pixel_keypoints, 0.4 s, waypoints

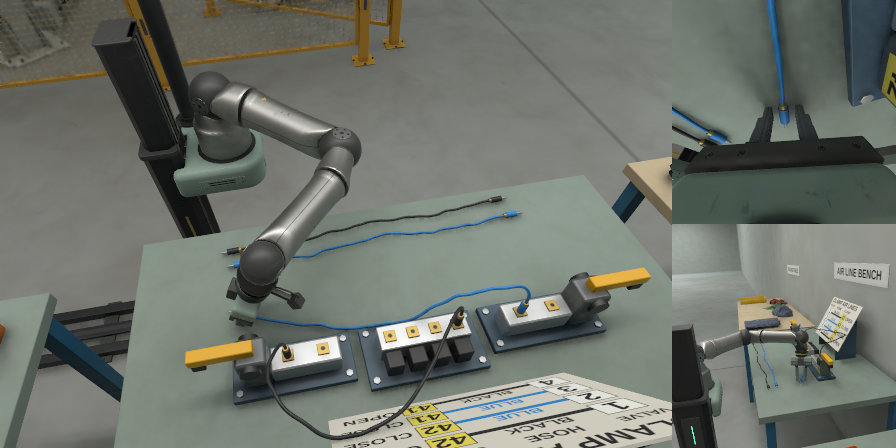R -199 193 899, -31 56 77, -19 76 -63, 31. Base. Camera 821, -3 -64 -76

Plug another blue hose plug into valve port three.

R417595500410625490406637511 B500500500
